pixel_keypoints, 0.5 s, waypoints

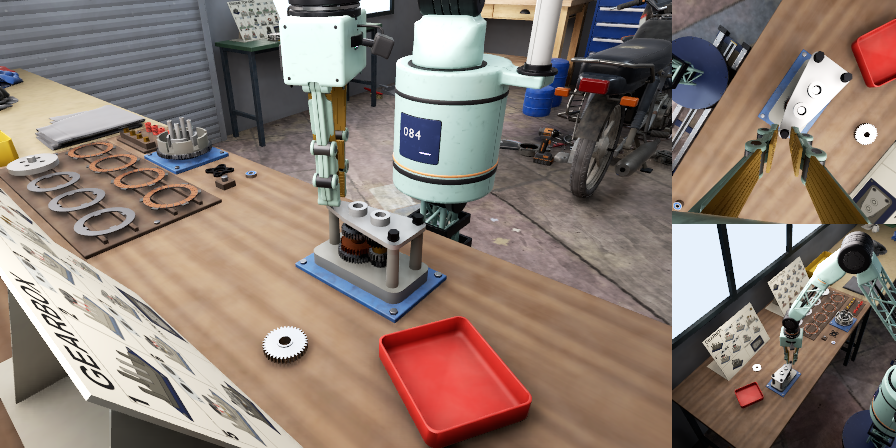R -6 -57 689, 3 86 51, -29 49 -82, 22. Base. Camera 1245, -3 -86 -50

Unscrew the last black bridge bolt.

R492327500508439486483447514 B500499500
